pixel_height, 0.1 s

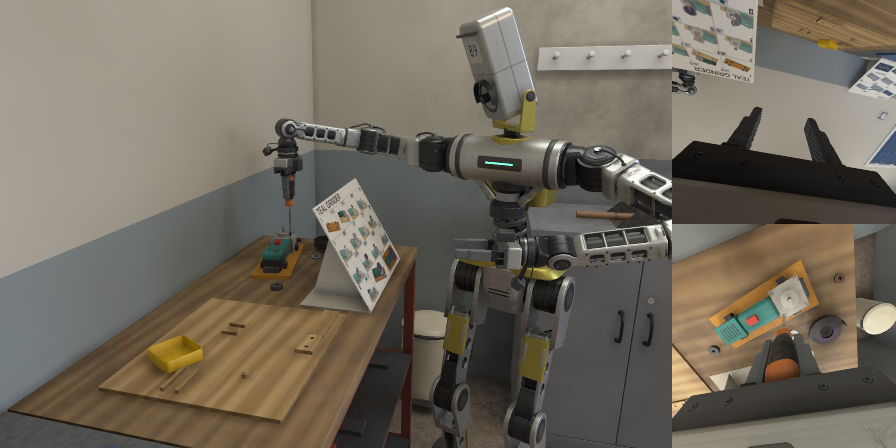R -156 369 1689, 0 100 -1, 35 0 94, 29. L 266 368 1105, -99 0 16, -16 0 -99, 60. Base. Camera 584, 0 27 96, 100 1 0

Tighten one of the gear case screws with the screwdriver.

R288193215500442500490 L459248215500500500500 B500500500
